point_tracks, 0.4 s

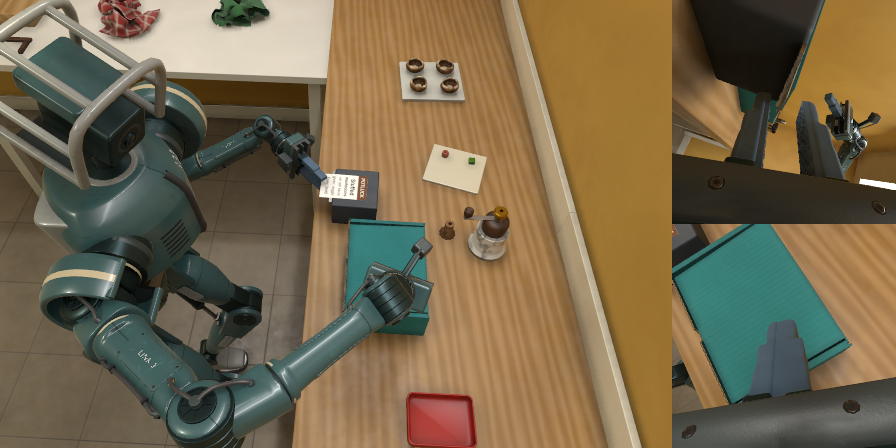R 129 101 976, 25 -6 97, 92 33 -22, 0. L -39 -108 1282, 67 67 -33, 17 -57 -80, 22. Base. Camera 1054, 1 -59 -81
0: (394.7, 288.2, 0.860)
1: (398.5, 274.8, 0.978)
2: (408.6, 278.6, 0.974)
10: (288.3, 149.2, 1.322)
11: (320.5, 173.8, 1.266)
12: (317.9, 184.7, 1.299)
base: (0.000, 0.000, 0.000)

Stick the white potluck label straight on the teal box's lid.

0: (394.6, 288.0, 0.860)
1: (398.5, 274.7, 0.979)
2: (408.6, 278.5, 0.974)
10: (290.6, 151.6, 1.319)
11: (322.4, 179.3, 1.271)
12: (321.1, 184.4, 1.287)
